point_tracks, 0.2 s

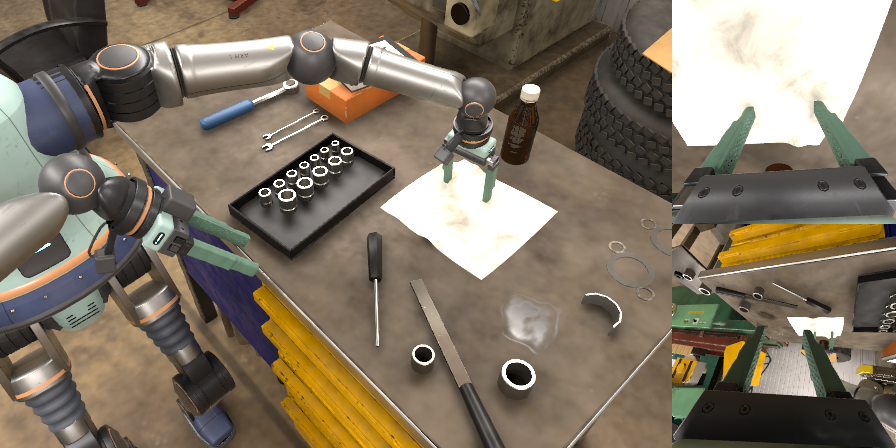R -123 38 750, 73 36 58, -30 -60 74, 50. L 264 -76 1128, 12 60 79, -76 -46 47, 80. Camera 1651, -4 -68 -73
0: (161.2, 218.8, 0.679)
1: (247.6, 268.8, 0.723)
2: (238.2, 235.5, 0.776)
10: (470.2, 142.4, 1.034)
11: (445.1, 174.7, 1.152)
12: (488.0, 195.8, 1.105)

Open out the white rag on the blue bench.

0: (162.4, 218.9, 0.680)
1: (248.6, 268.9, 0.724)
2: (239.1, 235.7, 0.776)
10: (464.6, 141.3, 1.043)
11: (436.1, 176.5, 1.156)
12: (482.2, 193.0, 1.119)
